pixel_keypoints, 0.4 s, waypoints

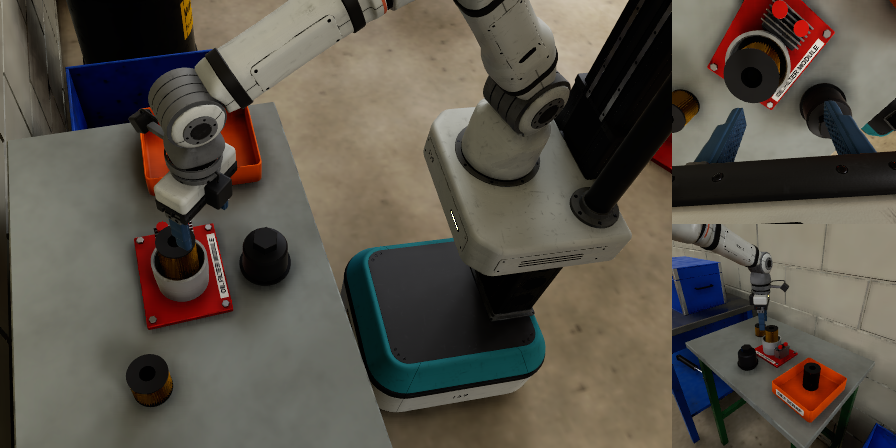R -189 -5 886, -10 56 82, 51 -69 52, 74. Camera 906, 10 -56 -82

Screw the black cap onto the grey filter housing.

R425416548406526544442460541
